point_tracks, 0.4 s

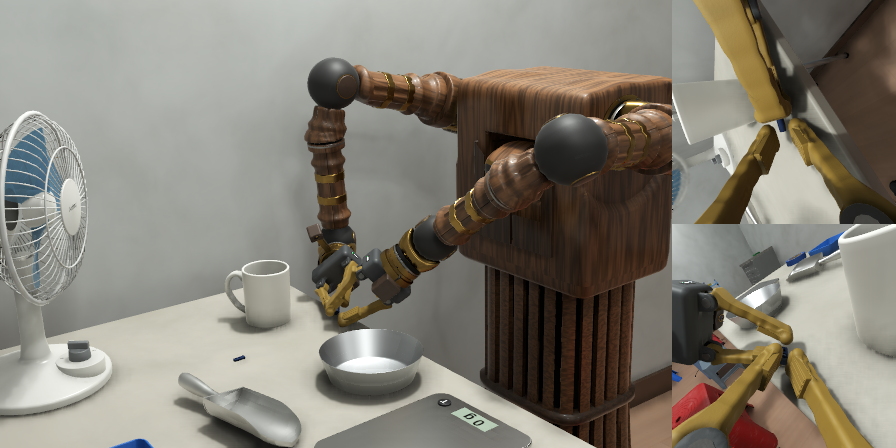R 1 132 1462, -1 48 -88, -72 60 34, 6. L 6 146 1426, -73 59 34, 69 66 31, 13. Camera 567, -4 -96 -28
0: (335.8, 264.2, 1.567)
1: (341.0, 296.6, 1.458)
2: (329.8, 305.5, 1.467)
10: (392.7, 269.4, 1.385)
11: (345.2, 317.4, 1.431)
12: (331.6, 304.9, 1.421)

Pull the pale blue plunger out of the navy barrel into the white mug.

0: (335.8, 264.3, 1.567)
1: (339.7, 297.7, 1.459)
2: (331.1, 304.6, 1.466)
10: (392.7, 267.9, 1.389)
11: (345.5, 315.8, 1.436)
12: (331.8, 303.8, 1.425)
